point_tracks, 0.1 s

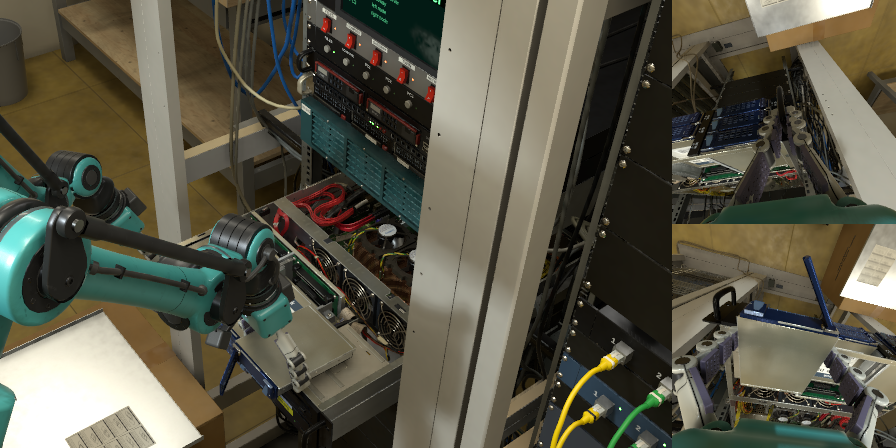R -87 198 1344, 12 67 73, -62 -52 59, 111. L -306 58 1570, 33 52 79, -61 -53 59, 7. Camera 1125, 3 -76 -64
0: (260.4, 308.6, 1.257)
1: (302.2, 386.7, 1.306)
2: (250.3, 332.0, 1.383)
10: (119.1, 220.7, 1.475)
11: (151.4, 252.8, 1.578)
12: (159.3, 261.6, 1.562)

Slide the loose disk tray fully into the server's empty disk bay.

0: (211.9, 302.1, 1.259)
1: (255.3, 376.5, 1.313)
2: (207.9, 327.2, 1.382)
10: (118.1, 220.4, 1.475)
11: (151.6, 253.5, 1.576)
12: (157.4, 260.0, 1.564)
